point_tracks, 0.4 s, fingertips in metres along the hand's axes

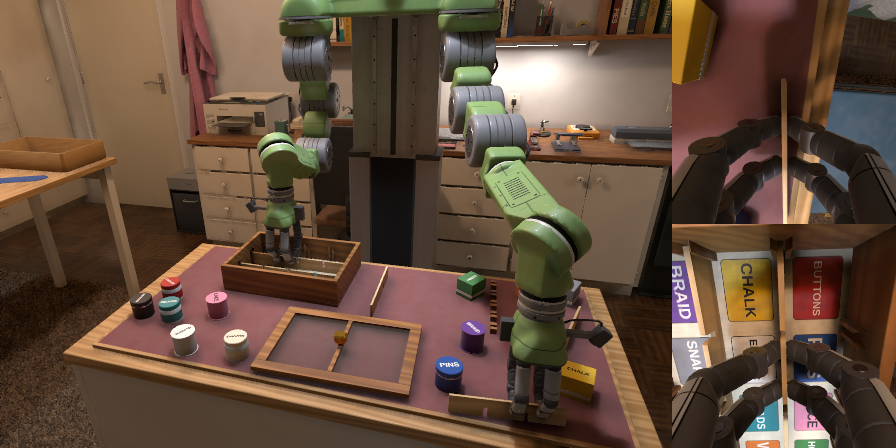R -120 79 1098, 3 91 40, 31 -39 87, 0, tips 18 -7 146, 18 7 146, -18 7 146, -18 -7 146. L 278 262 664, 1 96 29, -23 29 -93, 0, tips 18 7 146, 18 -8 146, -18 -6 146, -18 8 146. Base. Camera 1374, -3 -92 -40
0: (281.2, 209.7, 1.049)
1: (283.1, 258.0, 1.089)
2: (286.5, 254.3, 1.106)
3 thumb: (0.018, -0.007, 0.146)
4 index: (0.018, 0.007, 0.146)
5 middle: (-0.018, 0.007, 0.146)
6 ring: (-0.018, -0.007, 0.146)
10: (536.6, 330.5, 0.629)
11: (528.0, 408.8, 0.655)
12: (525.8, 399.7, 0.673)
13 thumb: (0.018, 0.007, 0.146)
14 index: (0.018, -0.008, 0.146)
15 middle: (-0.018, -0.006, 0.146)
16 ring: (-0.018, 0.008, 0.146)
base: (0.000, 0.000, 0.000)

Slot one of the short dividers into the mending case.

0: (281.2, 209.7, 1.049)
1: (282.8, 258.3, 1.088)
2: (286.7, 253.9, 1.108)
3 thumb: (0.018, -0.010, 0.146)
4 index: (0.018, 0.010, 0.146)
5 middle: (-0.018, 0.010, 0.146)
6 ring: (-0.018, -0.010, 0.146)
10: (533.1, 299.3, 0.620)
11: (524.9, 379.7, 0.646)
12: (522.2, 371.2, 0.665)
13 thumb: (0.018, -0.007, 0.140)
14 index: (0.018, 0.013, 0.136)
15 middle: (-0.018, 0.014, 0.135)
16 ring: (-0.018, -0.012, 0.136)
